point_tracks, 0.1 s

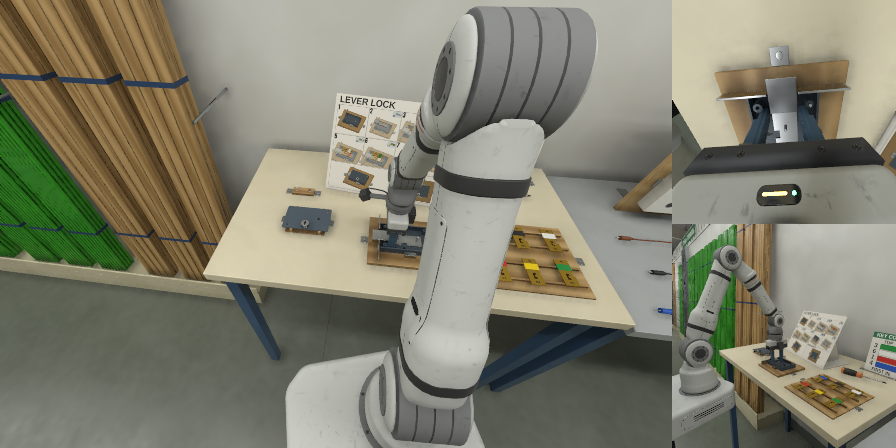R 156 36 768, 0 66 75, 13 -74 65, 42. Base. Camera 1506, 0 -66 -75
0: (397.5, 205.7, 0.678)
1: (390.4, 244.4, 0.748)
2: (390.3, 227.5, 0.788)
base: (0.000, 0.000, 0.000)

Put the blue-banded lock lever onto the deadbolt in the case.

0: (399.0, 199.4, 0.662)
1: (391.6, 239.6, 0.732)
2: (391.4, 222.5, 0.773)
